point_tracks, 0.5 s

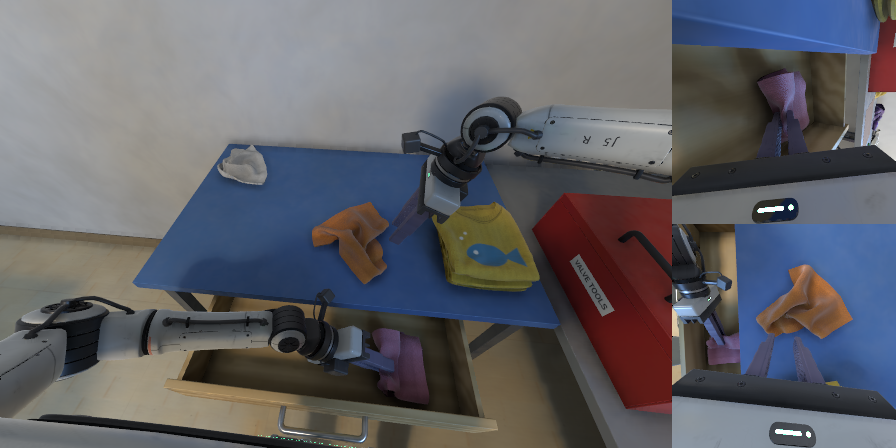R 132 13 543, -30 57 77, 27 -72 64, 35. L 107 311 562, 74 50 45, 67 -44 -60, 11. Base. Head 6 49. Camera 1318, 0 -66 -75
0: (430.2, 191.6, 0.451)
1: (395.6, 238.9, 0.526)
2: (398.7, 219.7, 0.561)
10: (344.4, 349.4, 0.508)
11: (389.5, 363.7, 0.553)
12: (378.5, 365.3, 0.571)
base: (0.000, 0.000, 0.000)
head: (0.101, 0.850)

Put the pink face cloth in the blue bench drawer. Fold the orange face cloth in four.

0: (430.3, 191.6, 0.451)
1: (395.7, 238.8, 0.526)
2: (398.7, 219.7, 0.561)
10: (356.7, 351.0, 0.506)
11: (400.1, 365.2, 0.553)
12: (390.4, 366.5, 0.568)
head: (0.099, 0.850)
